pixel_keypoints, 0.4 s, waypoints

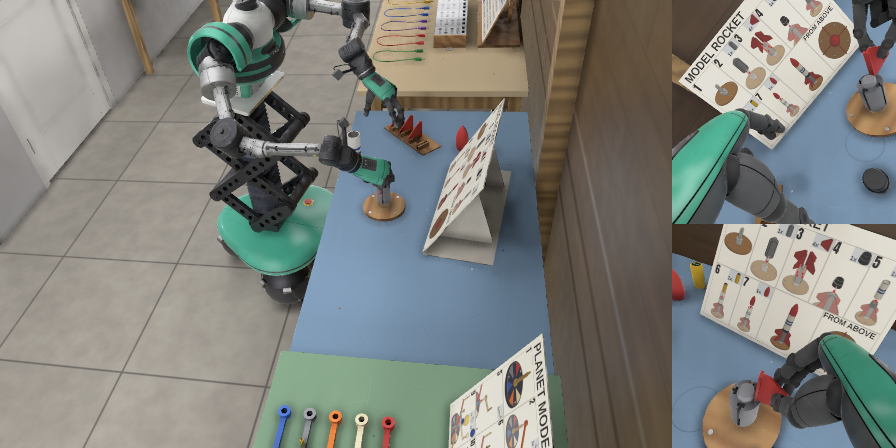R 129 -124 1702, 21 40 89, 97 2 -23, 0, tips 15 39 124, 24 53 125, 7 52 125, -10 43 56, -22 42 51. L 141 -325 1828, 11 74 67, -79 -34 50, 96, tips 15 12 123, 23 -106 124, 6 -106 125, -10 -40 66, -21 -39 60. Base. Camera 1193, -10 -74 -67

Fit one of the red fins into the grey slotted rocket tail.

R538409505t501511496i499494498m499493496r500500500l500500500 L543289500529334500561348500t500500500i500500500r500500500l501500501
